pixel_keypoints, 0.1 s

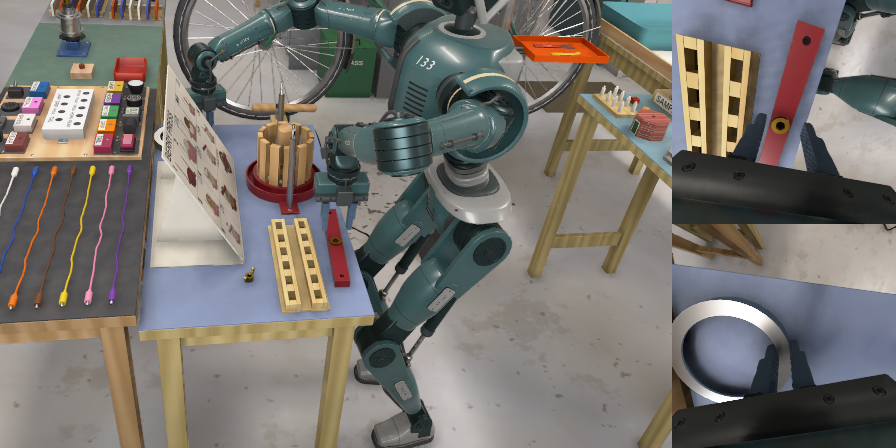R -360 -259 1734, -9 80 59, 86 -24 46, 15. L 2 -1 1383, -10 80 59, 98 -2 19, 44. Base. Camera 872, 9 -80 -59

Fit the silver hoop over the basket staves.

R368298500366359502372358498 L505442497514510496486510497 B500500500
